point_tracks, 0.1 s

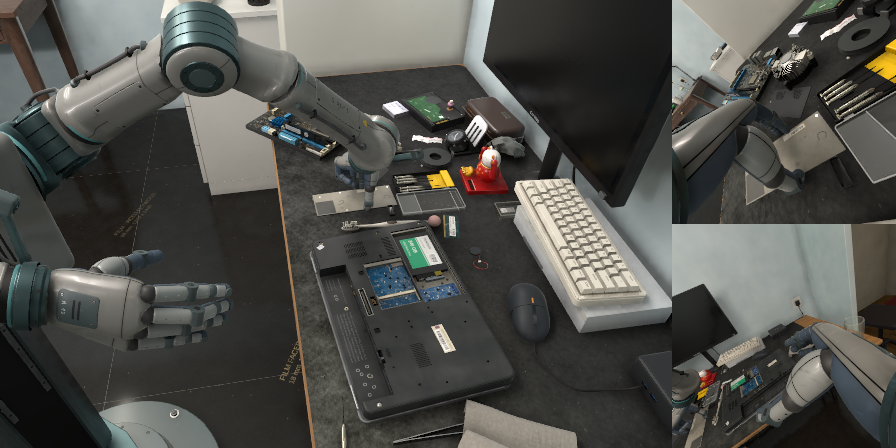R -167 58 564, 53 -13 84, 82 33 -46, 93, tips 15 -10 122, 21 103 119, 4 105 123, -13 105 119, -28 101 98. L 56 -67 1074, 0 74 67, 23 65 -72, 60, tips 14 -6 122, 23 -77 123, 6 -86 123, -9 -31 79, -19 -32 71. Camera 691, -1 -74 -67
0: (83.5, 303.5, 0.463)
1: (152.1, 256.6, 0.590)
2: (221.5, 295.4, 0.538)
3: (0.015, -0.010, 0.122)
4: (0.021, 0.103, 0.119)
5: (0.004, 0.105, 0.123)
6: (-0.013, 0.105, 0.119)
7: (-0.028, 0.101, 0.098)
10: (363.2, 143.8, 0.994)
11: (366.5, 203.4, 1.045)
12: (356.3, 180.4, 1.103)
13: (0.014, -0.006, 0.122)
14: (0.023, -0.077, 0.123)
15: (0.006, -0.086, 0.123)
16: (-0.009, -0.031, 0.079)
17: (-0.019, -0.032, 0.071)

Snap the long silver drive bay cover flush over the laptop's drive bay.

0: (84.9, 302.7, 0.464)
1: (153.1, 256.0, 0.591)
2: (222.5, 294.8, 0.538)
10: (363.1, 146.3, 0.996)
11: (364.5, 202.3, 1.057)
12: (357.0, 185.2, 1.099)
13: (0.015, -0.016, 0.122)
14: (0.023, -0.080, 0.123)
15: (0.006, -0.074, 0.123)
16: (-0.009, -0.031, 0.078)
17: (-0.018, -0.033, 0.071)
